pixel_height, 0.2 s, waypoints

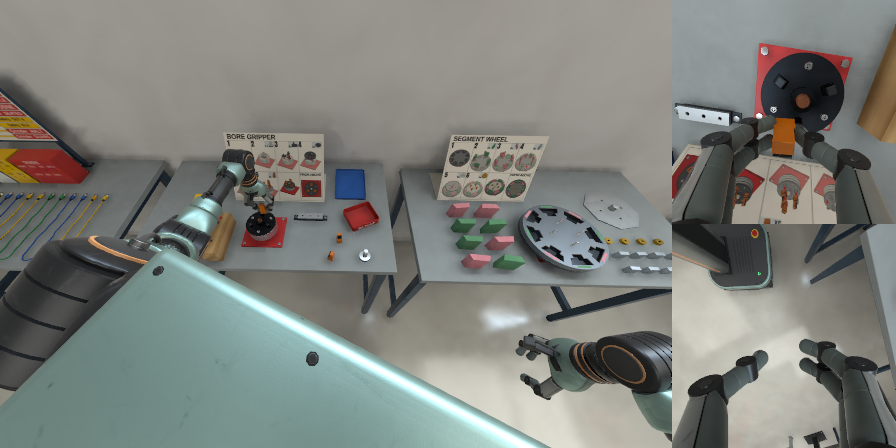R 438 607 15, 0 100 0, 43 0 90, 34, tips 0 -26 146, 12 25 147, -12 25 147. L -287 698 542, 4 100 1, -100 4 -7, 17, tips 0 18 145, 12 -16 146, -12 -16 146. Base. Camera 830, 0 83 56, 100 0 0

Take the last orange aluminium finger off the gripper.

R527365222500500500499t500500500i500500500m500500500 L273212122500476500485t500486495i500511496m500510497 B500500500
